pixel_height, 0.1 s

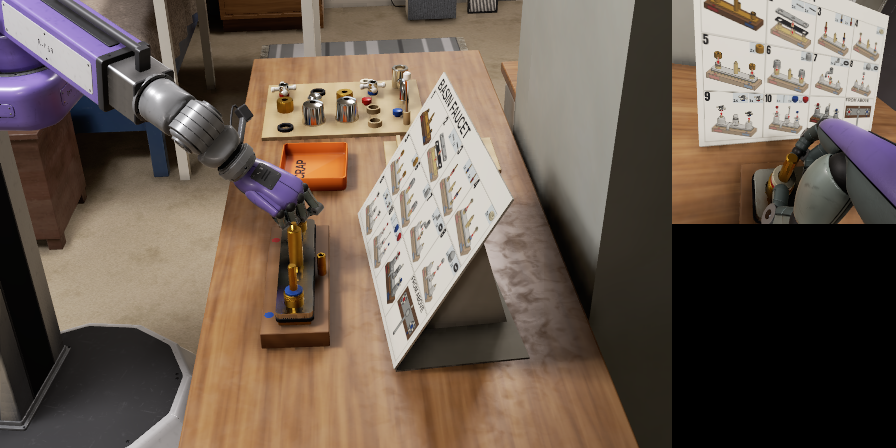R -94 752 1232, 18 92 34, 86 1 -50, 5, tips 18 30 103, 18 66 105, 7 33 77, -9 30 71, -17 31 62. Camera 824, -2 53 85, 100 4 0

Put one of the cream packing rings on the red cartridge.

R296216071500500500498t499501499i500498500m500500500r500500499l500500501
